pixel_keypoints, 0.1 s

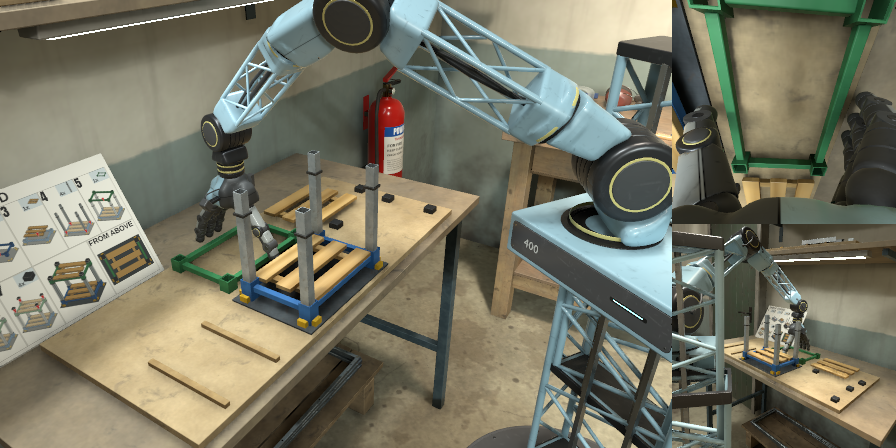R -227 42 1335, 2 88 48, -83 -25 49, 152, tips 0 -102 171, 30 99 173, 0 99 173, -30 100 173. Base. Camera 718, -2 -88 -47

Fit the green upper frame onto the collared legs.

R398464504431546504378517504t500500500i500499501m500499500r500500500 B500500500
